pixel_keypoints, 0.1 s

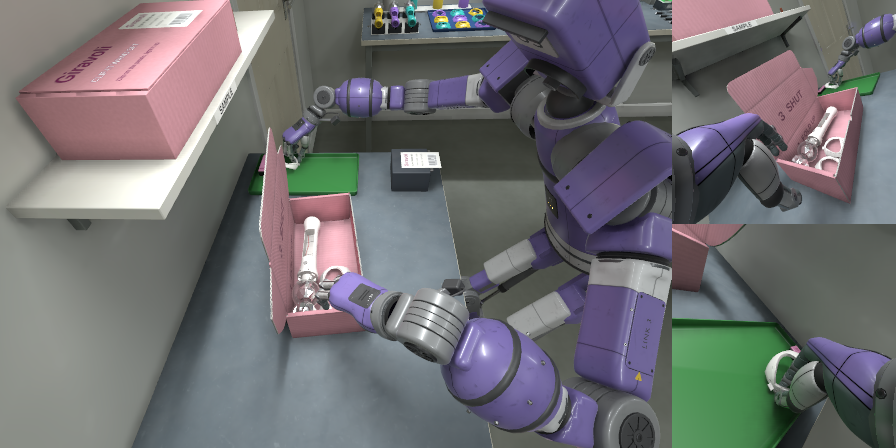R -132 -215 1219, -6 72 69, -90 26 -36, 0, tips 15 39 124, 16 54 125, 6 43 74, -10 40 65. L 29 147 639, -8 50 86, 76 59 -26, 60, tips 14 -9 124, 21 -84 125, 4 -84 125, -13 -85 122. Base. Camera 1552, -6 -68 -73

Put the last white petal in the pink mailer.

R460355500t501509497i501494497m501500497r500500497 L526587500534647499497600501t500500500i500501500m500501500r500501500 B500500500
